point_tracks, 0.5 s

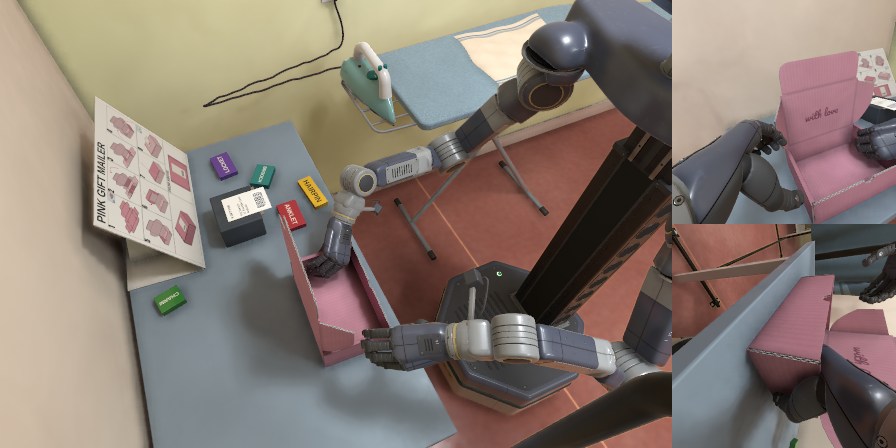R -46 107 1072, -67 55 50, 28 81 -51, 4, tips 15 35 123, 21 54 125, 4 55 124, -13 54 121, -27 53 109. L 98 206 836, -37 14 92, 92 -10 39, 69, tips 15 -5 124, 21 -89 125, 4 -89 125, -13 -89 122, -27 -89 109. Base. Camera 954, -3 -58 -81
0: (350.1, 240.8, 1.013)
1: (315.0, 262.4, 1.078)
2: (317.5, 270.8, 1.066)
3: (0.015, 0.035, 0.123)
4: (0.021, 0.054, 0.125)
5: (0.004, 0.055, 0.124)
6: (-0.013, 0.054, 0.121)
7: (-0.027, 0.053, 0.109)
10: (421.0, 337.2, 0.726)
11: (406.1, 326.6, 0.853)
12: (365.5, 335.6, 0.818)
13: (0.015, -0.005, 0.124)
14: (0.021, -0.089, 0.125)
15: (0.004, -0.089, 0.125)
16: (-0.013, -0.089, 0.122)
17: (-0.027, -0.089, 0.109)
base: (0.000, 0.000, 0.000)

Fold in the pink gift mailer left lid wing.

0: (350.9, 240.8, 1.013)
1: (315.5, 263.1, 1.076)
2: (317.6, 270.1, 1.066)
3: (0.018, 0.065, 0.109)
4: (0.020, 0.039, 0.118)
5: (0.005, 0.046, 0.120)
6: (-0.012, 0.048, 0.118)
7: (-0.026, 0.052, 0.109)
10: (410.0, 330.4, 0.719)
11: (401.1, 324.4, 0.846)
12: (358.0, 320.6, 0.819)
13: (0.015, -0.004, 0.124)
16: (-0.012, -0.090, 0.122)
